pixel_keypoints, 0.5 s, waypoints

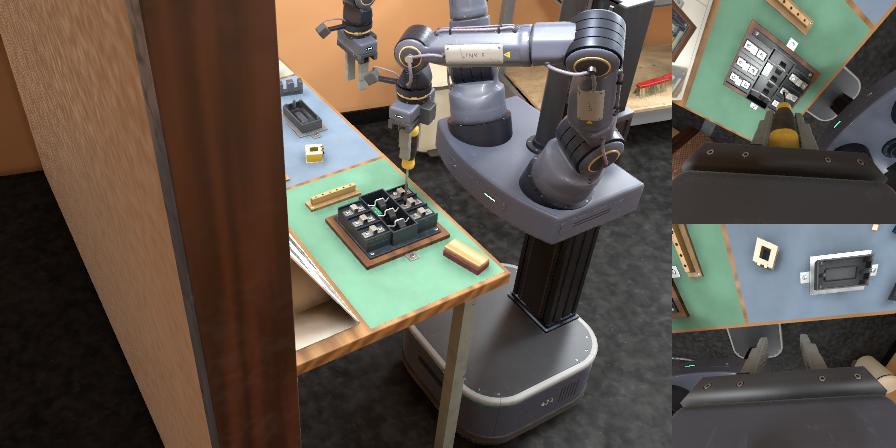R 50 -348 1795, 1 77 64, -48 -56 67, 45. L 150 -153 1513, 1 77 64, 52 -55 65, 29. Base. Camera 1915, 0 -77 -64

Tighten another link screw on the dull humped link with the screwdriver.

R520215500 L574312501576388491566389511 B500500500
